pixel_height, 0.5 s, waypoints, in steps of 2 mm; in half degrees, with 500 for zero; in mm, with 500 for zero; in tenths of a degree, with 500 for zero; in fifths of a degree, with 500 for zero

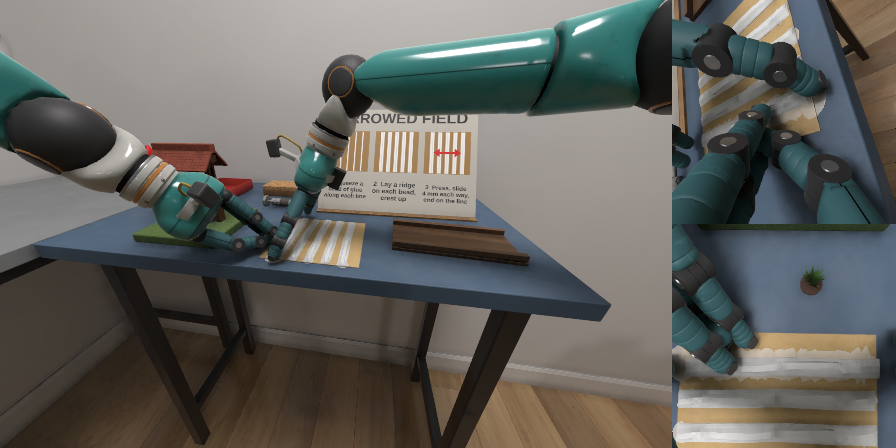R -81 173 362, -42 90 8, 11 -3 99, 126, tips 0 -86 138, 12 83 142, -12 87 139. L -114 179 311, 65 69 31, -36 64 -68, 0, tips 0 -16 140, 12 -18 157, -12 -18 157. Base. Head -5 25. Camera 990, 0 42 91, 100 0 0

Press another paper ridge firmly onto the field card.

R302227409500500500499t500498498i500505496m500501499 L263246404499500501500t500482484i500504499m500516497 B500500500
